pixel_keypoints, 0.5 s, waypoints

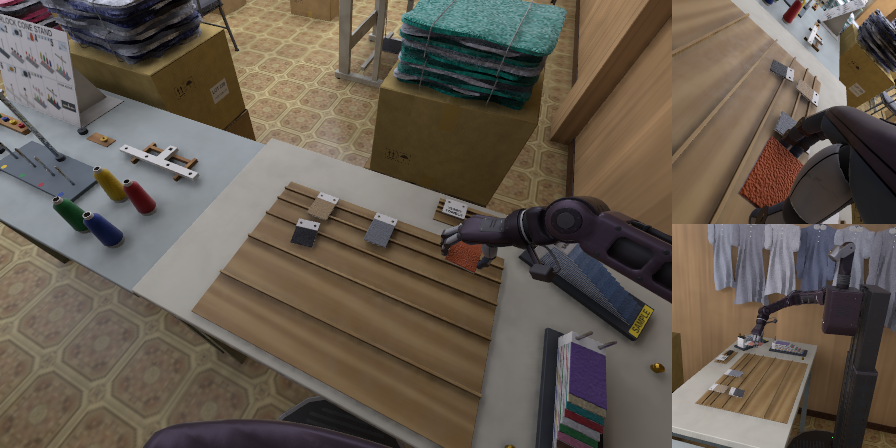R 249 63 594, 0 58 81, -85 -43 31, 54, tips 13 7 105, 20 73 106, 5 74 105, -8 35 47, -18 35 43. Base. Head 15 54. Camera 1437, 0 -58 -81

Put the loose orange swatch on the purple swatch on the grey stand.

R778621299746670342707644338t500508500i499496500m500497500r500500500l500500500 B500500500
